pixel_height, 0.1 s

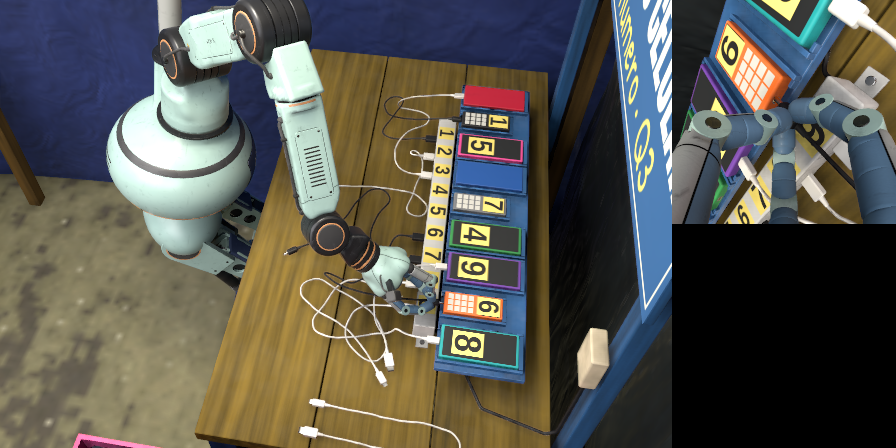R 161 1145 728, 76 63 -16, -61 78 14, 1, tips 0 -2 140, 10 7 145, -10 6 145. Base. Camera 1232, -1 78 62, 100 1 0

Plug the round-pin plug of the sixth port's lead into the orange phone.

R437299084500499499520t500513491i470482475m531482475 B500500500
